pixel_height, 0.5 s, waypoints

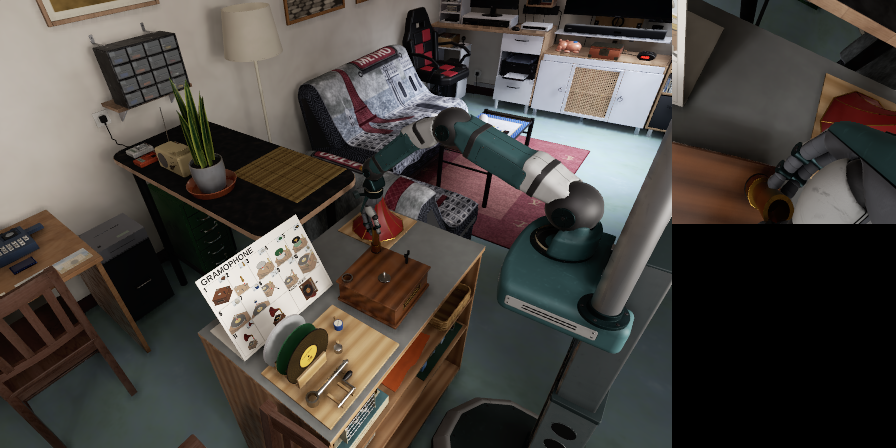R 73 915 1150, 25 81 -54, -35 59 73, 30, tips 14 23 124, 24 65 125, 6 69 125. Base. Camera 1107, -4 60 80, 100 7 0

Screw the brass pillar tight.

R375230192499629499485t503520495i498490497m500490497 B500500500
